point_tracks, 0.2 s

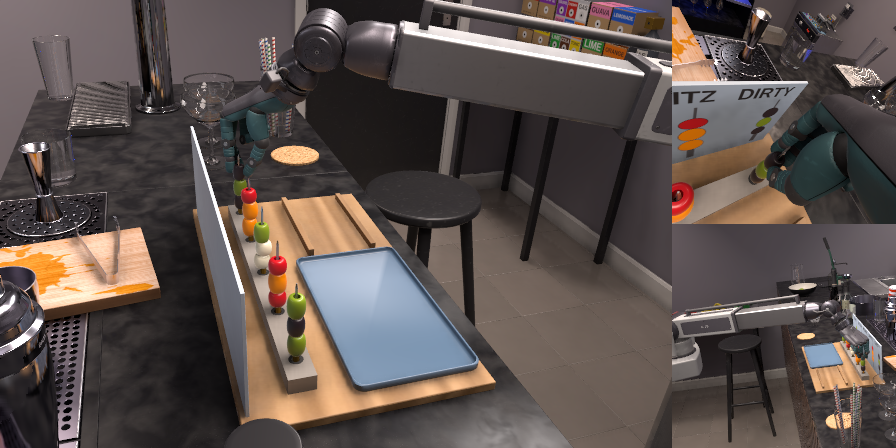R -144 -89 924, -12 93 35, -84 -28 46, 10, tips 15 35 122, 24 62 123, 6 57 122, -8 30 66, -17 31 59. Base. Camera 471, 4 -88 -47
0: (245.8, 85.6, 0.882)
1: (248.3, 167.1, 0.917)
2: (233.4, 162.6, 0.931)
3: (0.015, 0.035, 0.122)
4: (0.024, 0.062, 0.123)
5: (0.006, 0.057, 0.122)
6: (-0.008, 0.030, 0.066)
7: (-0.017, 0.031, 0.059)
base: (0.000, 0.000, 0.000)

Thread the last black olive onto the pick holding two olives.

0: (245.7, 85.5, 0.882)
1: (248.5, 167.2, 0.917)
2: (233.1, 162.4, 0.931)
4: (0.024, 0.063, 0.123)
5: (0.006, 0.058, 0.121)
6: (-0.008, 0.030, 0.067)
7: (-0.016, 0.031, 0.059)
